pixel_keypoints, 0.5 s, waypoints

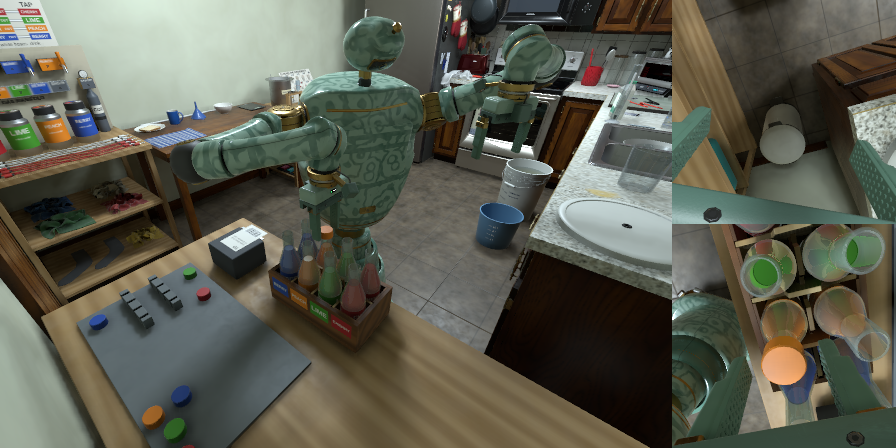R -24 12 725, 1 84 54, -62 43 -65, 54. L 386 -177 749, 0 84 55, 94 -18 28, 110. Base. Camera 615, 0 -83 -55

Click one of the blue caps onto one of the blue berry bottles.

R462396435480466436452483442 L674310500 B500500500
